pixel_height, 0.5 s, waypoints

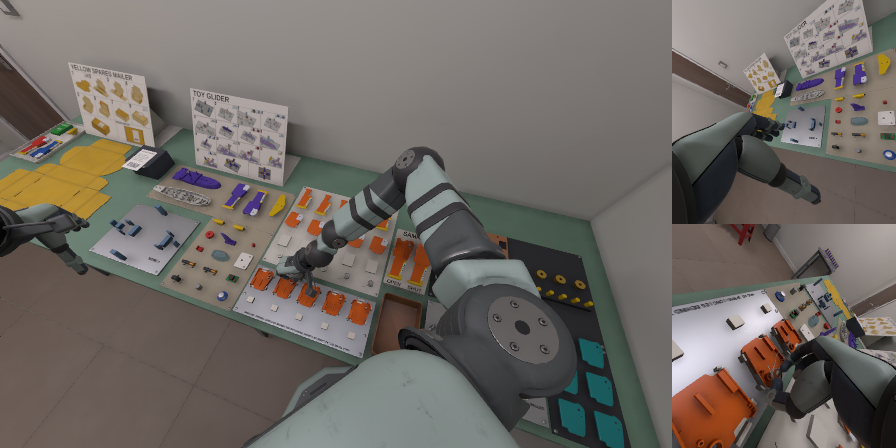R -134 716 306, 1 100 -1, -97 1 23, 5, tips 14 25 91, 15 49 92, 6 36 55, -8 35 49. L -424 360 213, 0 100 0, 52 0 -85, 81, tips 13 10 103, 18 -89 104, 3 -89 105, -11 -90 102. Base. Head -31 54. Camera 748, 0 81 58, 100 0 0

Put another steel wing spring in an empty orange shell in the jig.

R290279028500492500495t500504498i501495498m500500500r500500500 L079244389500500500500 B500500500
